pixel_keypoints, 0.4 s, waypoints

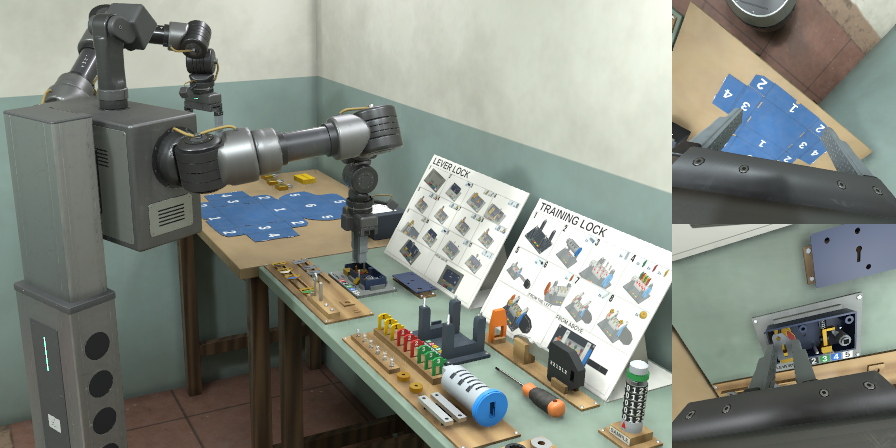R 59 81 2152, 0 95 31, 42 29 -86, 22. L -380 -261 2452, 0 95 31, -77 -20 61, 110. Base. Camera 1609, 0 -95 -31

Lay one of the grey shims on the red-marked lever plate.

R523481500520545499525551502 L367303500 B500500500
